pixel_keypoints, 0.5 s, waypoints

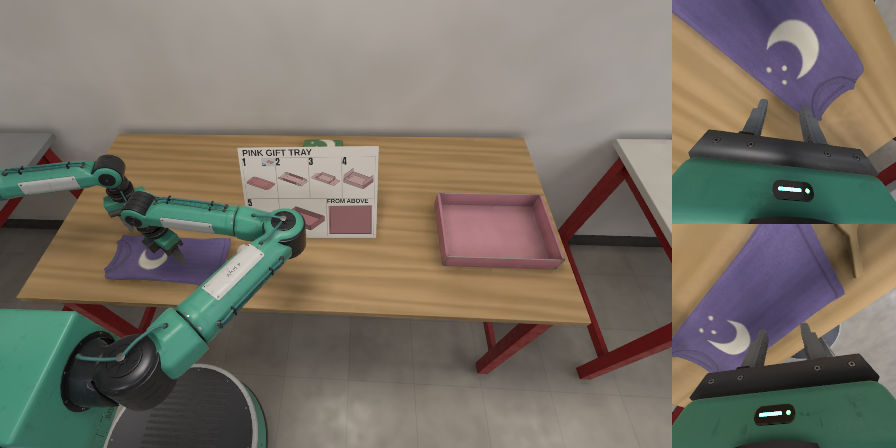R -475 94 1042, 6 63 77, 82 41 -40, 48. L -620 0 1115, 1 70 72, -89 34 -32, 48. Base. Camera 1777, -4 -58 -81

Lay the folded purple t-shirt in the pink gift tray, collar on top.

R295536509305565504327566525 L312478503320513522340514500 B500500500
